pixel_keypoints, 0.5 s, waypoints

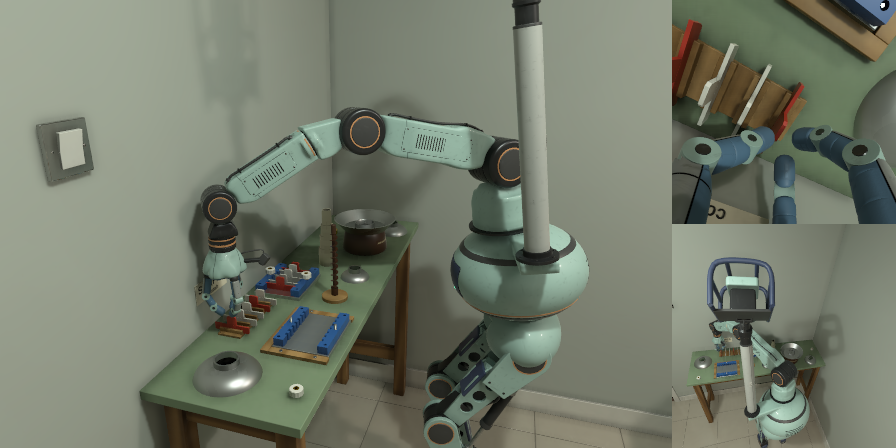R -247 195 1160, 2 95 32, -33 31 -89, 17, tips 0 -18 147, 14 8 146, -14 8 146. Base. Camera 634, -2 -94 -33

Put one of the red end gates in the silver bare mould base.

R390566506398632504391640510t500505500i496498500m502498500 B500500500
